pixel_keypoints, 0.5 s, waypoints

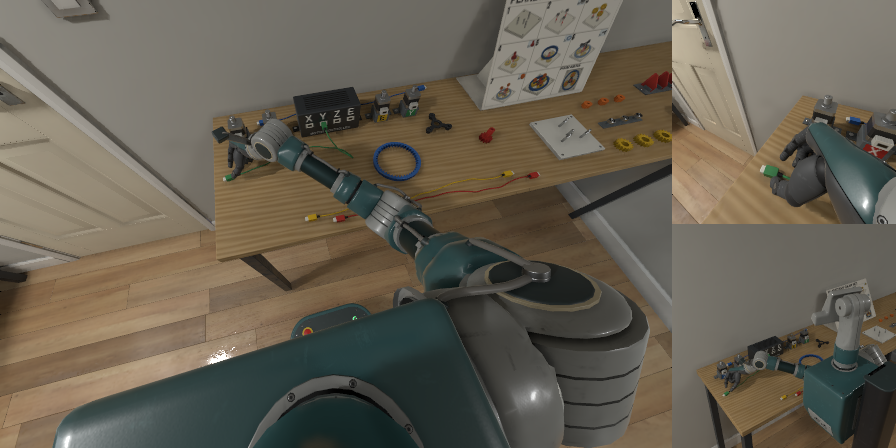R -302 -161 656, -54 57 62, -42 -82 39, 14, tips 15 26 124, 15 67 125, 7 43 74, -10 40 66, -22 39 59. Base. Camera 563, 0 -42 -91

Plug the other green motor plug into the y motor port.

R408379536398433530395417534t500500500i500500500m500500500r500500499l500500499 B500500500
